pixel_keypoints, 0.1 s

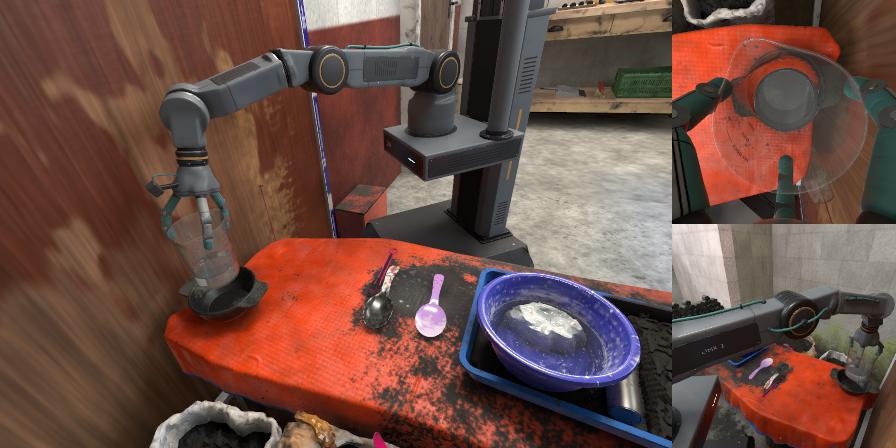R -292 21 681, -2 95 31, -55 -27 79, 112, tips 0 -60 148, 56 35 147, -56 35 147. Camera 1024, -12 -83 -54

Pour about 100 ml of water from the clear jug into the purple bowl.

R359430499372525508361502491t502517500i459478496m536488497
